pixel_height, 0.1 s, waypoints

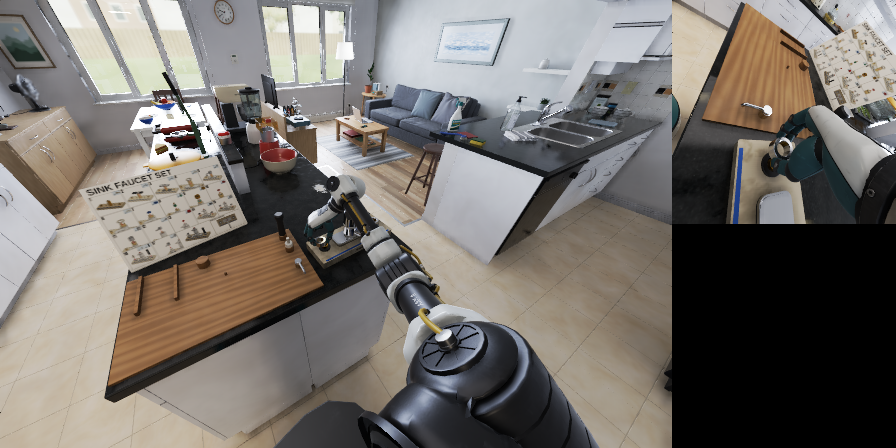R -54 542 578, 0 100 -1, -99 0 -12, 29, tips 15 24 124, 23 67 125, 6 69 125, -10 43 56, -22 41 51. Base. Head -42 38. Camera 624, 0 63 78, 100 0 0

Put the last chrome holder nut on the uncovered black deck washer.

R322236082501492500486t503527491i498486496m500487495r500500500l501499501 B500500500 E502501
